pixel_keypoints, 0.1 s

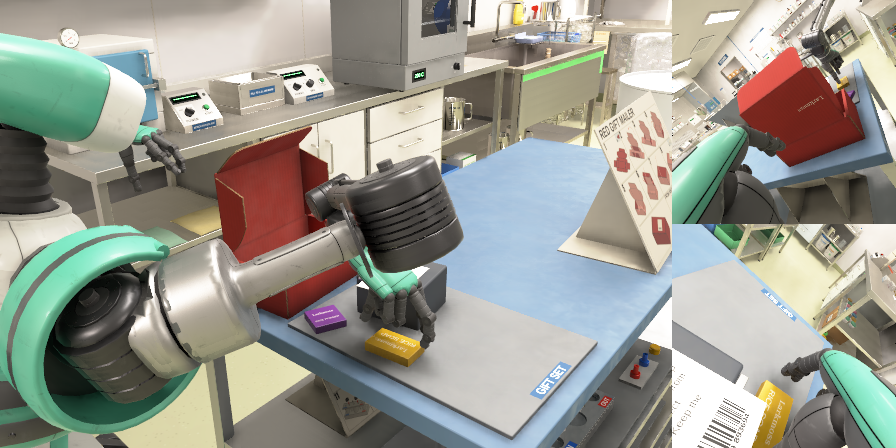R 92 157 951, 3 92 39, 80 22 -56, 96, tips 15 -9 124, 24 101 126, 7 103 126, -10 40 66, -21 39 60. L -368 -96 1269, 42 88 23, -85 29 44, 96, tips 15 12 123, 23 -104 125, 6 -106 126, -10 -40 66, -22 -39 60. Base. Camera 1424, -3 -92 -39

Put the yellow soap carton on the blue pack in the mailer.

R559567511527652510591689511t500501501i500501499m500499500r500500499l500500500 L293349500t500500501i500499500m500500500r500500500l500500500 B500500500
